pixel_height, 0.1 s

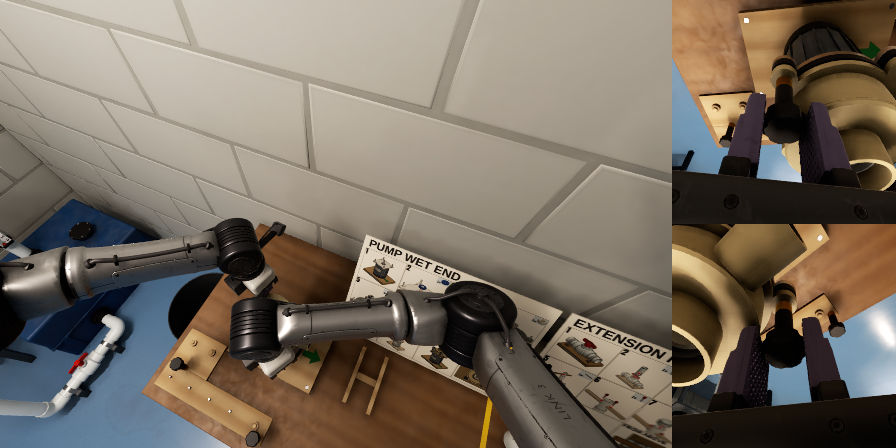R -116 634 117, 0 100 0, 61 0 -79, 29. L -169 635 254, 0 100 0, 76 0 -65, 28. Base. Camera 876, 0 84 54, 100 0 0

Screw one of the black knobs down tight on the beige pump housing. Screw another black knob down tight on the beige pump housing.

R274352243500504500515 L258284242500504500515 B500500500
